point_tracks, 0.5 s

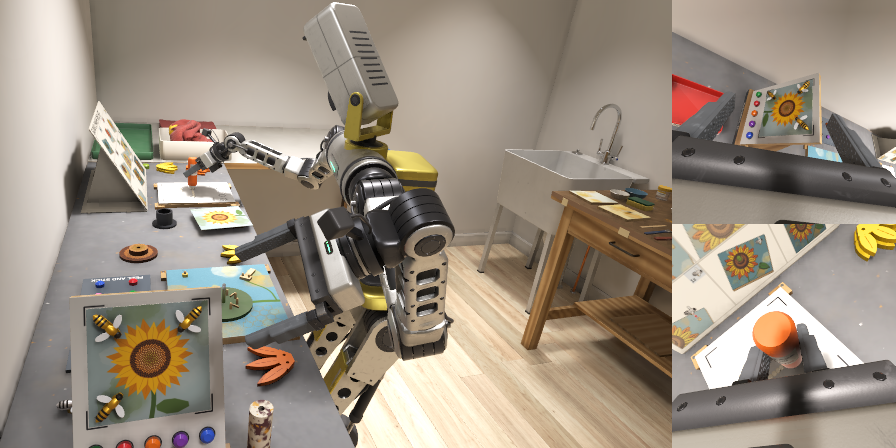R -518 -184 1749, -83 46 32, 18 -33 93, 31. L -97 80 571, -91 39 14, -22 -75 63, 110. Base. Camera 660, 12 -91 -39
0: (214.5, 154.3, 1.711)
1: (185.8, 173.0, 1.726)
2: (192.3, 169.6, 1.773)
10: (346.2, 252.6, 0.555)
11: (245.3, 247.9, 0.612)
12: (258.4, 342.0, 0.531)
base: (0.000, 0.000, 0.000)

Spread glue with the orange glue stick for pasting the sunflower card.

0: (225.4, 155.5, 1.731)
1: (197.8, 173.8, 1.751)
2: (202.7, 171.0, 1.789)
10: (345.3, 251.7, 0.556)
11: (244.7, 247.2, 0.613)
12: (257.7, 341.0, 0.531)
